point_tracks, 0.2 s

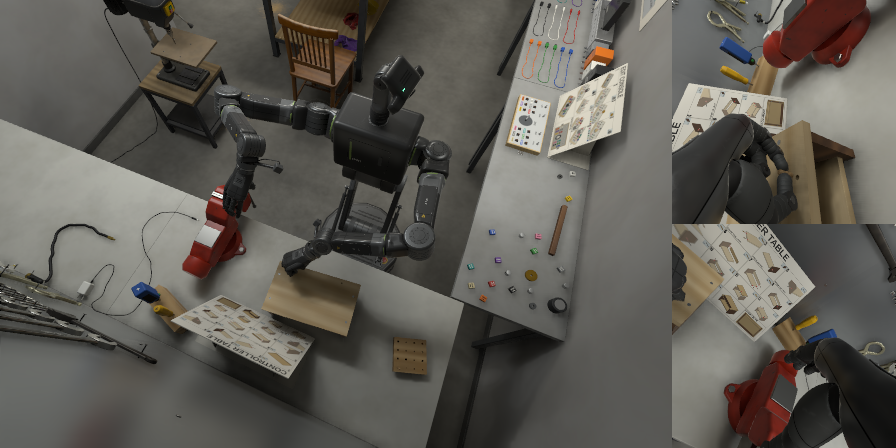R -316 -80 1185, -15 34 93, -40 84 -37, 96, tips 15 -12 123, 21 105 124, 4 106 125, -13 107 121, -28 104 102. L -155 171 1275, -6 63 77, 100 -2 9, 0, tips 17 -36 106, 19 -53 108, 7 -44 67, -10 -42 59, -22 -41 54. Base. Camera 1380, -1 -41 -91
0: (240.2, 184.6, 1.073)
1: (252.0, 186.5, 1.206)
2: (235.4, 213.8, 1.163)
3: (0.015, -0.012, 0.123)
4: (0.021, 0.105, 0.124)
5: (0.004, 0.106, 0.125)
6: (-0.013, 0.107, 0.121)
7: (-0.028, 0.104, 0.102)
10: (292.4, 250.4, 1.182)
11: (296.2, 268.7, 1.276)
12: (290.8, 268.8, 1.274)
13: (0.017, -0.036, 0.106)
14: (0.019, -0.053, 0.108)
15: (0.007, -0.044, 0.067)
16: (-0.010, -0.042, 0.059)
17: (-0.022, -0.041, 0.054)
base: (0.000, 0.000, 0.000)

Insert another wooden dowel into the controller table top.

0: (240.2, 184.6, 1.073)
1: (252.0, 186.5, 1.206)
2: (235.4, 213.7, 1.163)
3: (0.016, -0.012, 0.123)
4: (0.021, 0.106, 0.124)
6: (-0.013, 0.107, 0.122)
7: (-0.028, 0.105, 0.102)
10: (292.9, 250.5, 1.183)
11: (296.4, 268.6, 1.277)
12: (291.0, 268.8, 1.275)
13: (0.017, -0.039, 0.104)
14: (0.020, -0.050, 0.106)
15: (0.006, -0.044, 0.067)
16: (-0.010, -0.041, 0.059)
17: (-0.021, -0.041, 0.054)
